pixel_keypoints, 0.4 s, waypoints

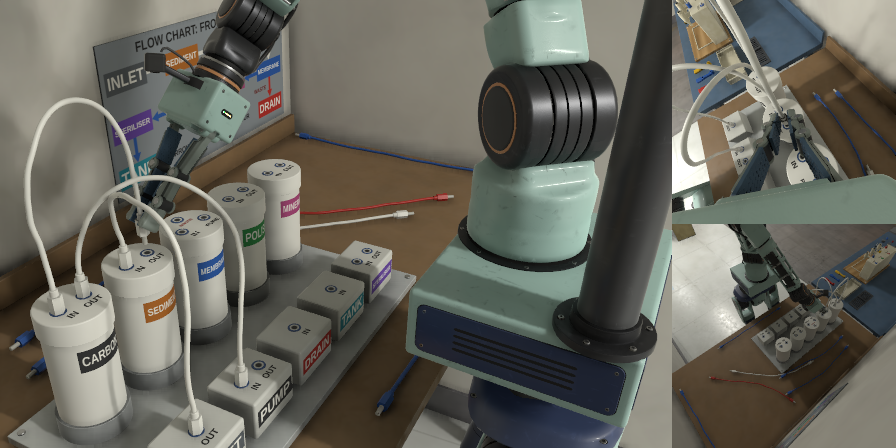R -238 -16 846, -45 89 -6, -72 -33 61, 14. Base. Camera 626, 1 -88 -48

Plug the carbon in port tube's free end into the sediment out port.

R357364504318492509310486498
